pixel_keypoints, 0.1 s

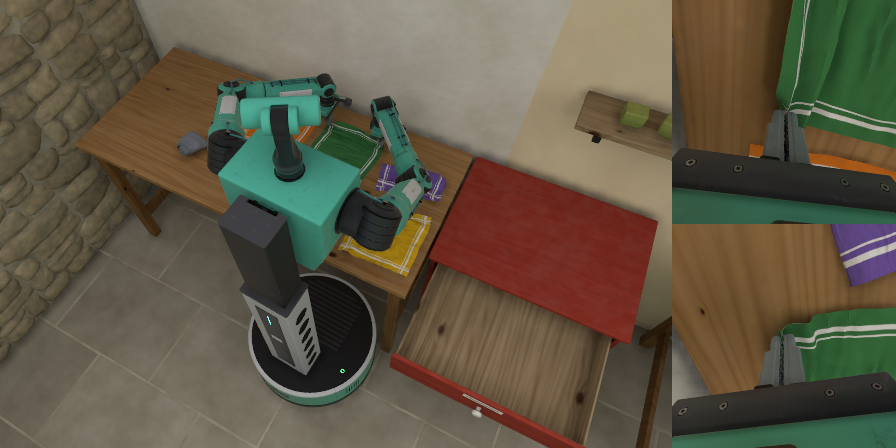R 185 -336 2014, 5 49 87, -46 78 -42, 2. L -28 -434 2082, 7 49 87, -47 78 -41, 2. Base. Camera 2385, -4 -52 -85

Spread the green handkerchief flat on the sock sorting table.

R544348497544375496543378499 L489317497490350496494342499
